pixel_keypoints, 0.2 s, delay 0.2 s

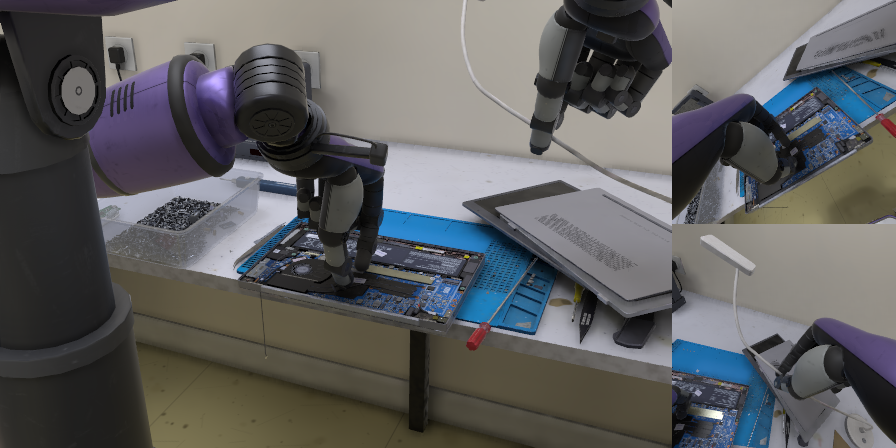R 280 -122 1006, -23 80 55, 59 -33 74, 0, tips 23 71 217, 30 92 219, 11 79 110, -18 75 98, -39 73 89. L 21 61 1093, 3 90 44, -41 41 -81, 10, tips 27 -58 216, 32 -113 219, 8 -75 124, -17 -70 110, -37 -70 99. Camera 577, -3 -90 -44

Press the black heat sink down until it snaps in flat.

R742239500703366500708361500t500510497i501491497m500500500r500501499l501499500 L511451498510568502515558495t500498499i498510498m502500491r500499492l500498493
